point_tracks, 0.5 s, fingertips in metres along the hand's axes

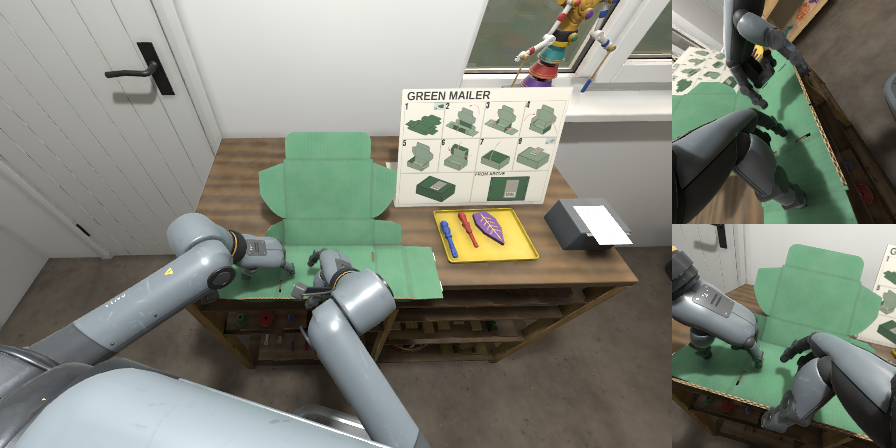R -48 123 623, -44 52 73, 10 -78 62, 52, tips 17 0 123, 28 93 125, 6 44 75, -13 40 67. L -154 108 673, -14 44 89, -96 17 -24, 57, tips 17 3 123, 28 -96 125, 6 -44 75, -13 -40 67. Base. Head 15 52. Camera 1401, 0 -62 -79
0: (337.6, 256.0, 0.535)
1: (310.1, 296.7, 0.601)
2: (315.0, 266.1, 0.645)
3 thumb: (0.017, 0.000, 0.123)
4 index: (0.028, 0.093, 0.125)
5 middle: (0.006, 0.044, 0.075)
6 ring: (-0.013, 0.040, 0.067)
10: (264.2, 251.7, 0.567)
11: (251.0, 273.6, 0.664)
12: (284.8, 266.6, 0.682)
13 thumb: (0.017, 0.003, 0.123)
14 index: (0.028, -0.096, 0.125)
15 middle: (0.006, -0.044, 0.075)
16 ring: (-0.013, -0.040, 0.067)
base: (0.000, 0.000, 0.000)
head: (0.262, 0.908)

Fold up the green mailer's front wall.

0: (345.0, 247.3, 0.574)
1: (312.8, 288.4, 0.622)
2: (320.5, 271.4, 0.666)
3 thumb: (0.018, 0.009, 0.124)
6 ring: (-0.013, 0.040, 0.066)
10: (265.9, 254.3, 0.577)
11: (250.5, 275.9, 0.672)
12: (283.8, 269.7, 0.693)
14 index: (0.028, -0.094, 0.125)
16 ring: (-0.013, -0.040, 0.066)
